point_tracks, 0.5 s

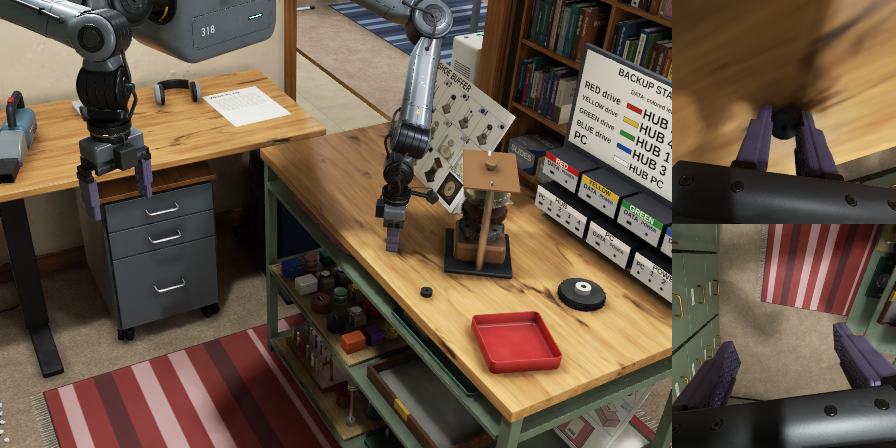R -370 -41 1348, -3 84 54, 66 -39 64, 94. L 139 46 1945, -3 84 54, -12 53 -84, 26. Base. Camera 1099, 3 -84 -54
0: (110.0, 135.6, 1.283)
1: (89.8, 211.4, 1.311)
2: (145.7, 186.9, 1.384)
10: (394.9, 200.1, 1.880)
11: (390.7, 247.0, 1.926)
12: (392.0, 236.7, 1.964)
base: (0.000, 0.000, 0.000)

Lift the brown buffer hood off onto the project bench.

0: (110.0, 135.6, 1.283)
1: (89.8, 211.4, 1.311)
2: (145.6, 186.9, 1.384)
10: (394.8, 200.3, 1.881)
11: (390.4, 250.0, 1.916)
12: (392.2, 234.2, 1.975)
